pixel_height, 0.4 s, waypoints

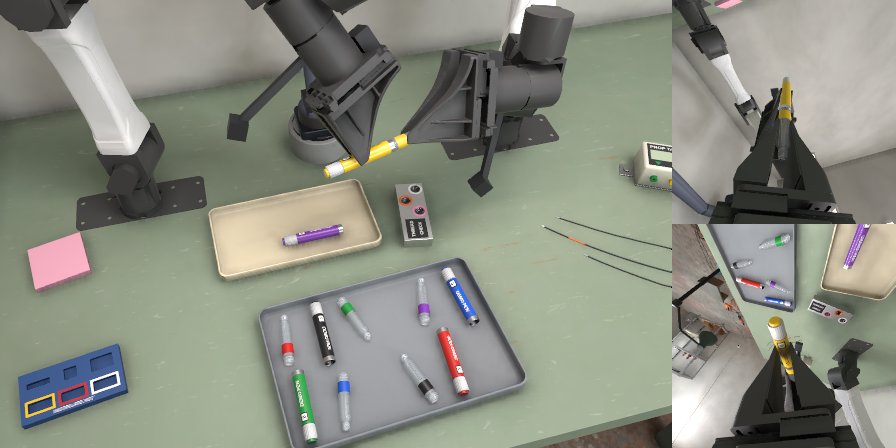R 18 503 506, 56 80 -22, -35 47 81, 14. L 86 503 536, -93 -16 -33, 36 -45 -82, 14. Camera 714, -1 78 62, 100 1 0

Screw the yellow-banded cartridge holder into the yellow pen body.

R355153210500500501490 L410136209409509457490
